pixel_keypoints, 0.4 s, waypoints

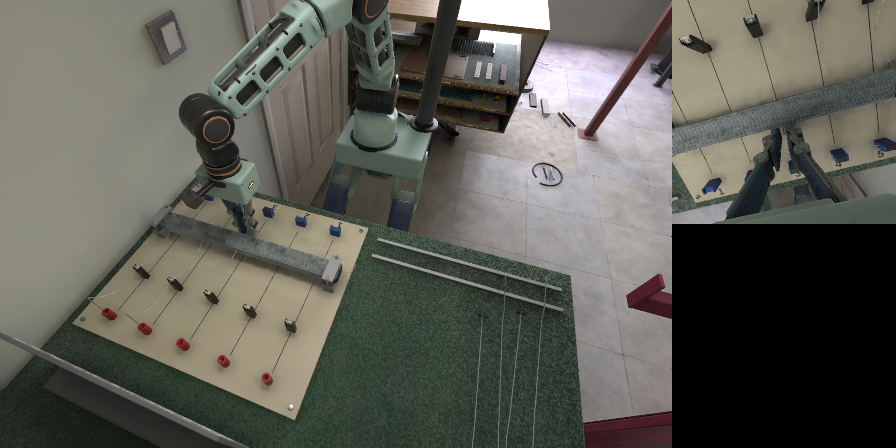R -201 9 744, 2 62 78, -94 -26 23, 11. Base. Camera 644, -2 -62 -78

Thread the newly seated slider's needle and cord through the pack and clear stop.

R388442447410505452397500452 B500500500
